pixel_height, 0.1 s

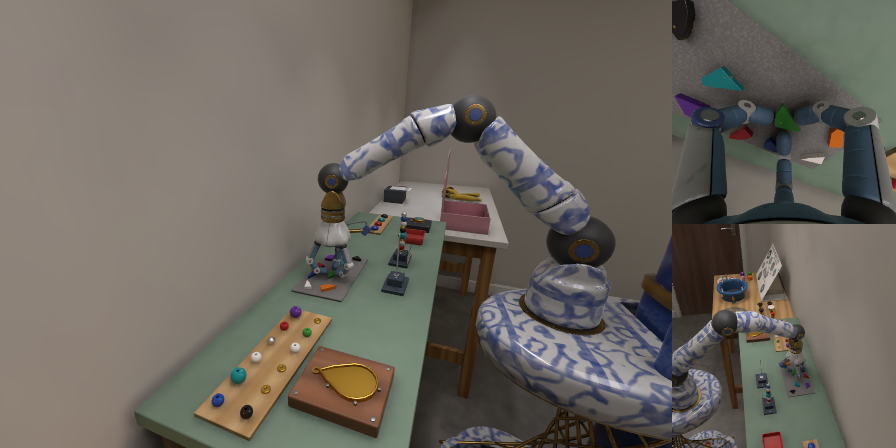R -6 392 743, 0 100 0, -29 0 -96, 27, tips 0 -22 133, 19 11 133, -18 11 133. Base. Camera 405, 0 32 95, 100 -1 0

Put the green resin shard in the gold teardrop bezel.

R331272013500500500498t500502500i498499500m501499500 B500500500
